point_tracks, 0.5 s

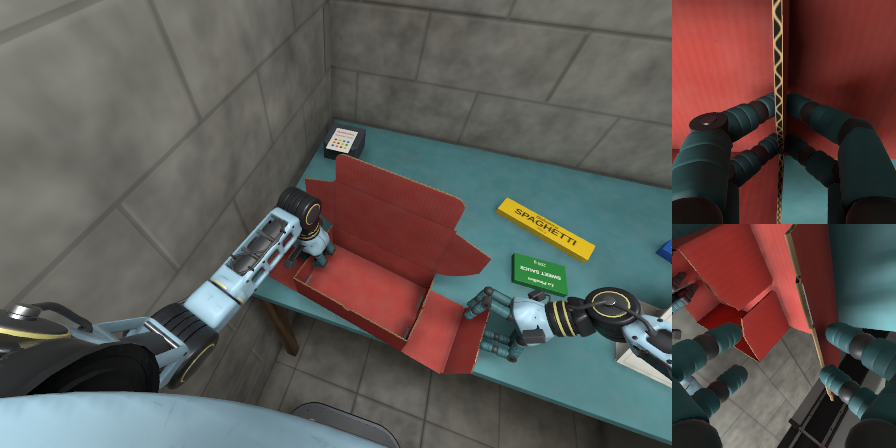R 285 208 612, -72 29 63, 47 87 13, 56, tips 19 -36 119, 19 36 119, -19 36 118, -19 -37 119. L -51 85 770, 10 53 84, -87 -37 33, 0, tips 18 6 130, 19 -6 129, -19 -7 129, -19 6 128. Base. Head 17 54. Camera 1513, 0 -59 -80
0: (541.0, 319.1, 0.536)
1: (466.0, 308.5, 0.607)
2: (480.9, 339.2, 0.617)
3: (0.019, -0.036, 0.119)
4: (0.019, 0.036, 0.119)
5: (-0.019, 0.036, 0.118)
6: (-0.019, -0.037, 0.119)
10: (307.4, 232.2, 0.670)
11: (312.2, 254.2, 0.774)
12: (318.8, 257.3, 0.767)
13: (0.018, 0.006, 0.130)
14: (0.019, -0.006, 0.129)
15: (-0.019, -0.007, 0.129)
16: (-0.019, 0.006, 0.128)
base: (0.000, 0.000, 0.000)
head: (0.304, 0.936)

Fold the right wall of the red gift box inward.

0: (539.4, 319.0, 0.538)
1: (464.8, 307.3, 0.608)
2: (479.0, 338.0, 0.619)
5: (-0.019, 0.035, 0.118)
10: (307.7, 234.0, 0.677)
11: (312.2, 256.0, 0.780)
12: (318.6, 259.1, 0.774)
13: (0.018, -0.015, 0.117)
14: (0.020, 0.024, 0.109)
15: (-0.018, 0.021, 0.110)
16: (-0.018, -0.021, 0.110)
